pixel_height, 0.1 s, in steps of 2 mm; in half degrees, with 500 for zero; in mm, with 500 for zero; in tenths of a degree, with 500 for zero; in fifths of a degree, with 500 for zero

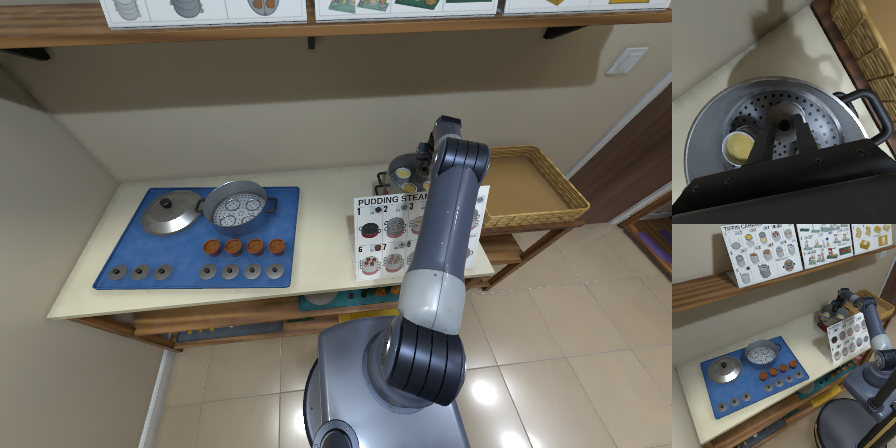R 354 671 755, 4 96 29, 99 0 -15, 29. Base. Head -6 54. Camera 1593, 0 81 58, 100 0 0

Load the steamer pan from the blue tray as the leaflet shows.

R426162472500500500500 B500500500 E500500
